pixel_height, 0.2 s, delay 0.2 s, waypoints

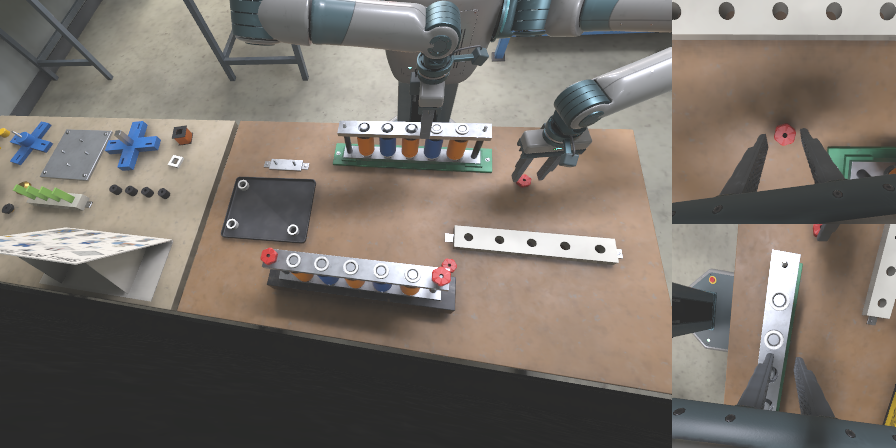R 121 670 535, 0 100 0, -16 0 -99, 33. L 391 800 446, 0 100 0, -100 0 1, 52. Base. Camera 844, -15 91 39, 99 16 0

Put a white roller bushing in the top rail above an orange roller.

R385149164501500500510 L527174044500500500500 B500500500
